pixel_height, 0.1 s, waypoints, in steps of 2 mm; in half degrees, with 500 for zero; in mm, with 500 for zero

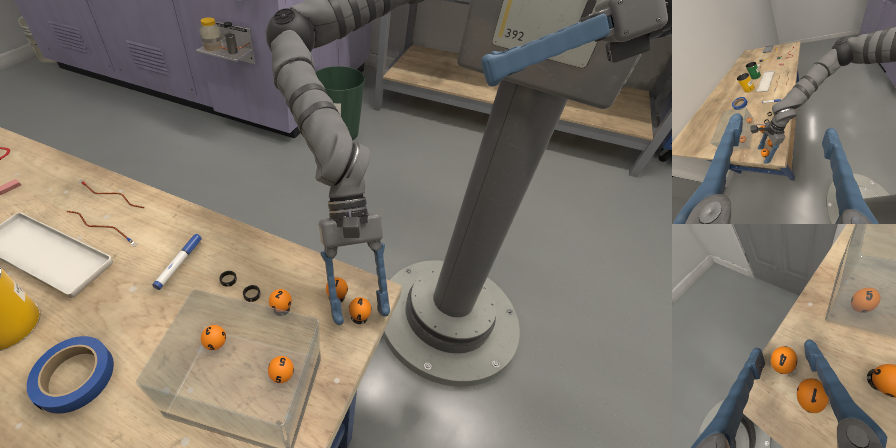R 46 597 378, 13 77 -62, -98 0 -21, 64. L 207 226 503, -84 51 18, 38 33 86, 124. Camera 1425, 0 72 70, 100 -1 0

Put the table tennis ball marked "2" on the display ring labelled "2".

R360307416500500500500
